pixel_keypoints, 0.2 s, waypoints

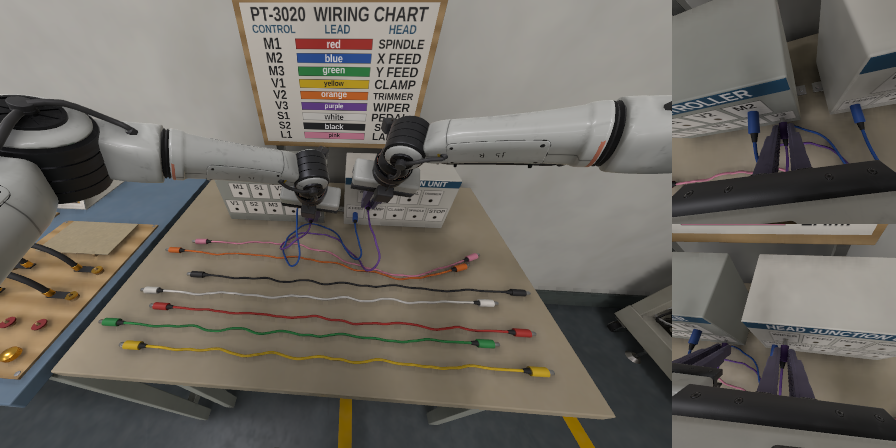R 87 -56 589, -8 25 96, 99 14 5, 14. L -70 -23 645, -9 27 96, 99 14 6, 14. Base. Head 3 44. Camera 487, 0 -72 -69

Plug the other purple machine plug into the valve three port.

R544434520528462516535464515 L474461512479484509472483511 B500500500
